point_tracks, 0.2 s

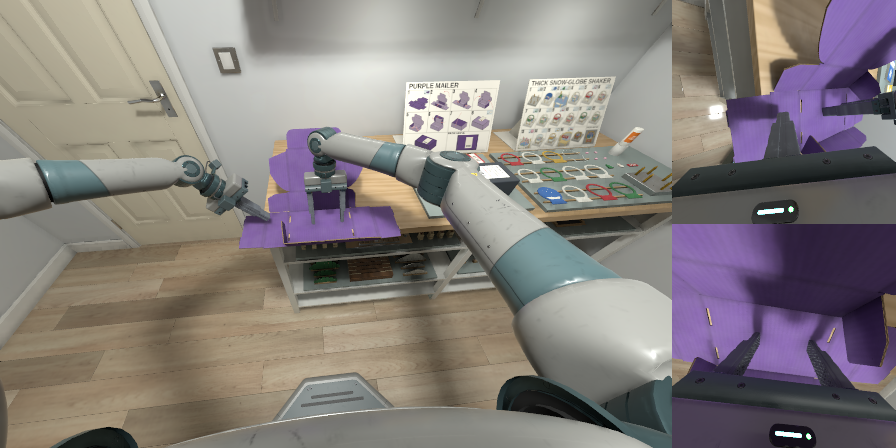R -29 -19 777, 3 82 57, 99 -8 7, 88. L -238 -27 755, 57 41 71, 79 -53 -32, 0. Base. Head -6 49. Camera 1390, 0 -66 -75
0: (324.8, 186.1, 0.708)
1: (311.0, 218.9, 0.773)
2: (342.0, 216.5, 0.781)
10: (232.7, 197.5, 0.670)
11: (266.5, 213.4, 0.752)
12: (262.4, 216.6, 0.759)
base: (0.000, 0.000, 0.000)
head: (-0.098, 0.851)

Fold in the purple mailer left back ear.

0: (324.6, 190.4, 0.720)
1: (311.1, 222.5, 0.785)
2: (341.7, 219.9, 0.793)
10: (225.4, 185.9, 0.710)
11: (257.9, 200.0, 0.800)
12: (254.1, 203.4, 0.805)
head: (-0.095, 0.850)
